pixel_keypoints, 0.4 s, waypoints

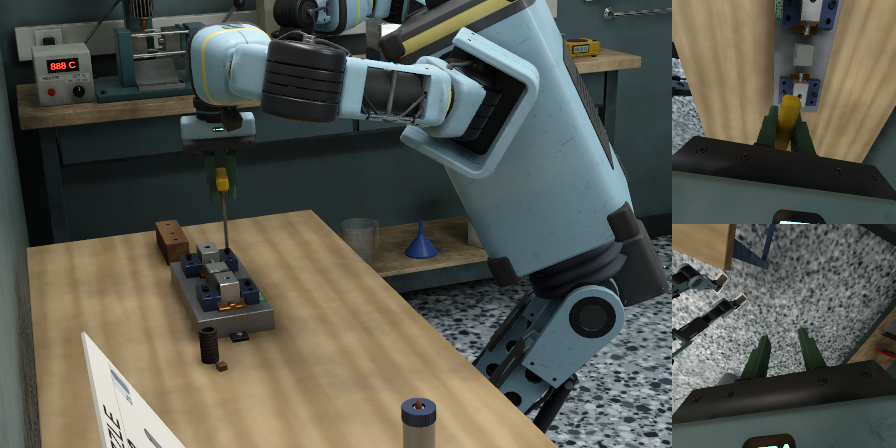R -74 -235 2024, 4 94 33, -79 -17 58, 39. L -178 -50 1514, 3 95 32, -99 8 -14, 18. Base. Camera 587, -4 -95 -32

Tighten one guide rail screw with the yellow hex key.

R461247500 L381345501378455506397457496 B500500500
